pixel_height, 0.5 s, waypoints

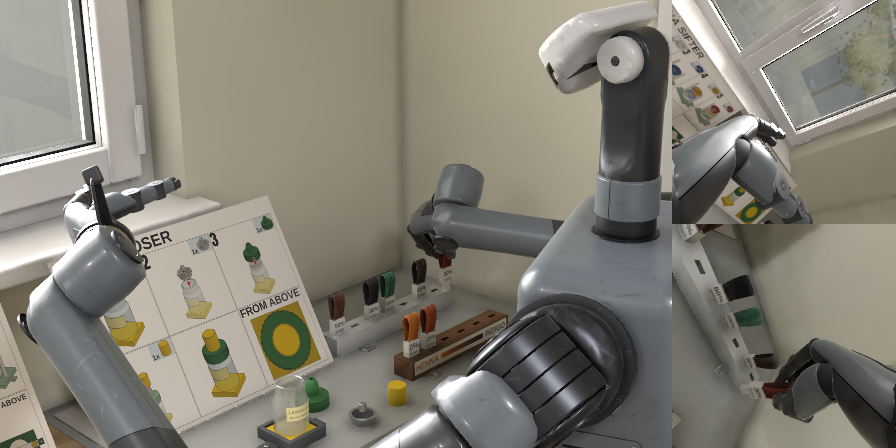R 173 711 1872, 40 79 47, -76 -1 65, 8, tips 17 35 123, 25 60 125, 6 59 124, -13 41 59. L -257 400 1283, 45 -12 89, 85 -25 -46, 96, tips 17 13 122, 29 -106 123, 6 -107 125, -18 -107 121. Camera 839, -1 33 94, 100 3 0

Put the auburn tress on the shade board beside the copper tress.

R427276128500500500492t502517493i499490497m500492496r500501498 L130191438500500500500
